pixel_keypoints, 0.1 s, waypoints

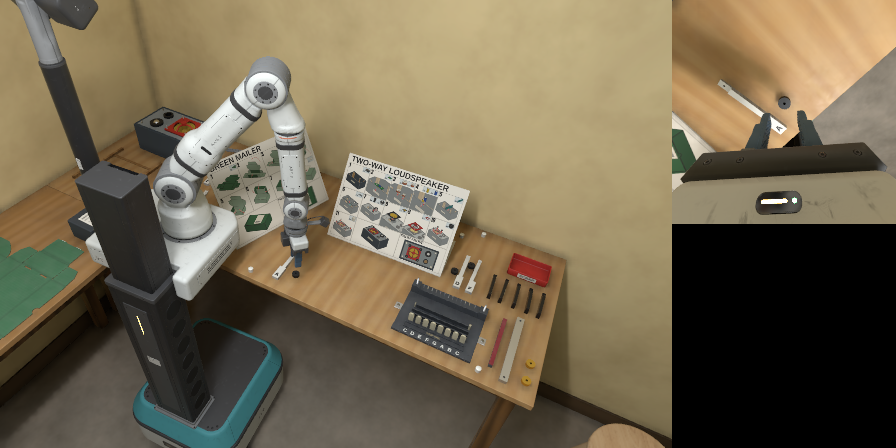R -126 108 1531, -6 73 68, 32 66 -68, 37. Base. Camera 2012, 5 -73 -68

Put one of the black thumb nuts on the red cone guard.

R460511503457542503462561503 B500500500
